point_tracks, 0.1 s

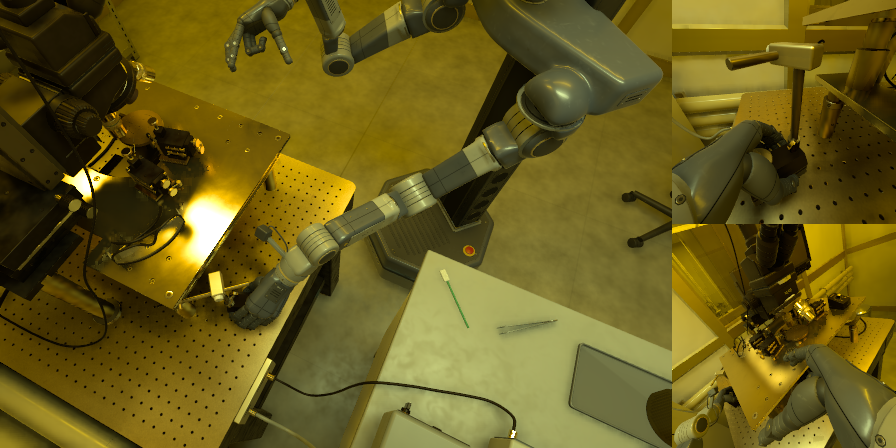R -160 -342 814, 10 99 6, -99 10 -2, 96, tips 15 -12 123, 23 106 124, 6 106 125, -10 40 66, -21 39 60. L -210 173 876, -60 24 76, 33 -79 51, 45, tips 16 -24 124, 21 -86 126, 3 -82 127, -12 -78 122, -28 -75 109. Camera 1665, 2 -46 -89
0: (252.4, 1.4, 0.807)
1: (286.4, 57.7, 0.816)
2: (231.3, 62.7, 0.813)
3: (0.015, -0.012, 0.123)
4: (0.023, 0.106, 0.124)
5: (0.006, 0.106, 0.125)
6: (-0.010, 0.040, 0.066)
7: (-0.021, 0.039, 0.060)
10: (267.2, 294.2, 0.785)
11: (248.5, 286.9, 0.892)
12: (235.6, 312.6, 0.859)
13: (0.016, -0.024, 0.124)
14: (0.021, -0.086, 0.126)
15: (0.003, -0.082, 0.127)
16: (-0.012, -0.078, 0.122)
17: (-0.028, -0.075, 0.109)

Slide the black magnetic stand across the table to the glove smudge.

0: (252.6, 1.4, 0.807)
1: (286.5, 57.7, 0.816)
2: (231.4, 62.7, 0.813)
5: (0.005, 0.106, 0.125)
10: (276.3, 285.4, 0.795)
11: (256.5, 280.6, 0.901)
12: (246.3, 299.5, 0.876)
13: (0.020, -0.059, 0.109)
14: (0.020, -0.059, 0.121)
15: (0.004, -0.063, 0.122)
16: (-0.012, -0.072, 0.121)
